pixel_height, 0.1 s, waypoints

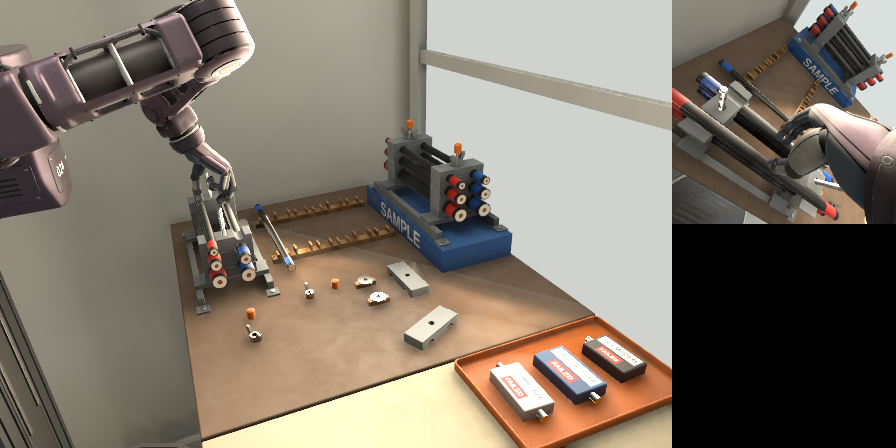R -274 384 923, -24 97 -8, 91 26 32, 25, tips 12 21 105, 20 58 105, 6 58 105, -8 34 56, -18 33 50. Base. Camera 529, -3 44 90, 100 7 0

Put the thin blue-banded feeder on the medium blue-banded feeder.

R251202107503500493501t500500500i500501500m500500500r500501499l499500499 B500500500
